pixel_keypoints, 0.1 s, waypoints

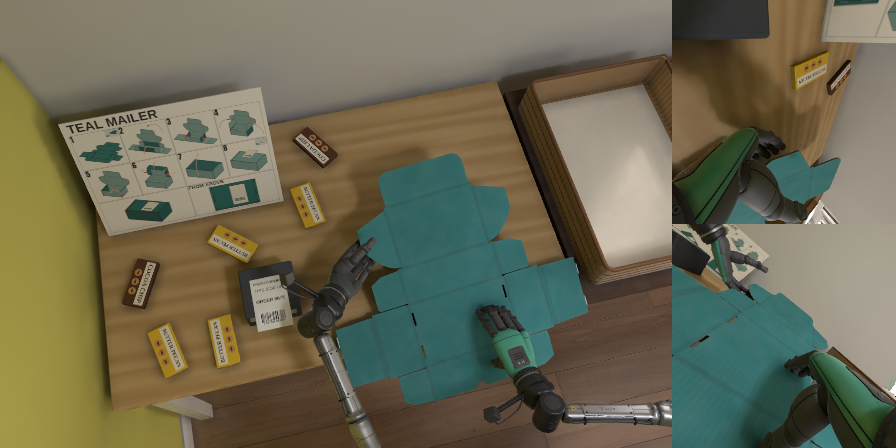R 337 251 1315, -13 -7 99, -27 -96 -10, 96, tips 15 -13 123, 21 106 124, 4 106 125, -13 107 122, -28 104 102. L 68 41 1291, 67 -74 8, 11 -1 -99, 80, tips 15 1 125, 21 -95 126, 4 -95 125, -12 -95 122, -28 -95 107. Base. Camera 2121, 0 -37 -93

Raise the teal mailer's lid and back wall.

R673689500657703500644629500t500501501i500500500m500500500r500500500l500500500 L510571507551510505542511509t500500500i500499500m500500500r500500500l500499499 B500500500
